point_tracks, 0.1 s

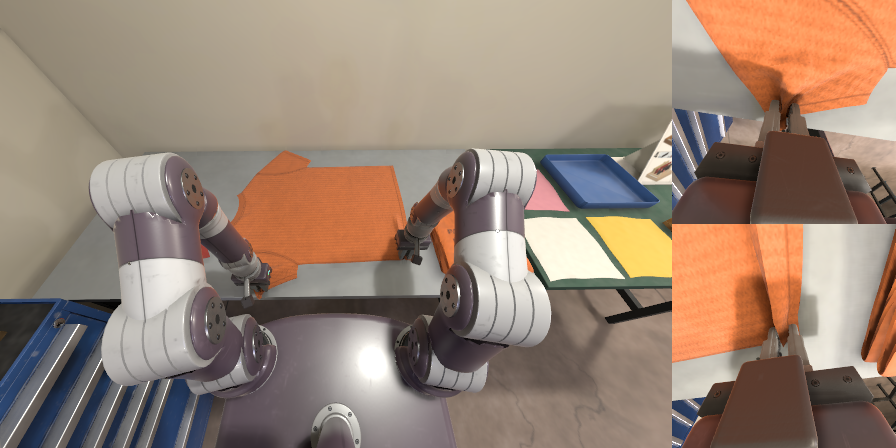R 238 105 775, 1 58 81, 100 -2 1, 15. L -235 197 708, 0 58 82, 100 -1 1, 15. Base. Head 0 54. Camera 1505, 0 -58 -81
0: (413.4, 234.7, 0.677)
1: (398.6, 253.5, 0.774)
2: (408.8, 253.3, 0.775)
10: (248.8, 270.1, 0.610)
11: (266.4, 285.3, 0.708)
12: (255.2, 285.5, 0.708)
base: (0.000, 0.000, 0.000)
head: (-0.002, 0.949)

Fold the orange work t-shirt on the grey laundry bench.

0: (413.2, 235.5, 0.678)
1: (397.9, 254.3, 0.776)
2: (409.2, 254.1, 0.776)
10: (249.4, 270.1, 0.612)
11: (267.0, 285.4, 0.710)
12: (254.8, 285.5, 0.710)
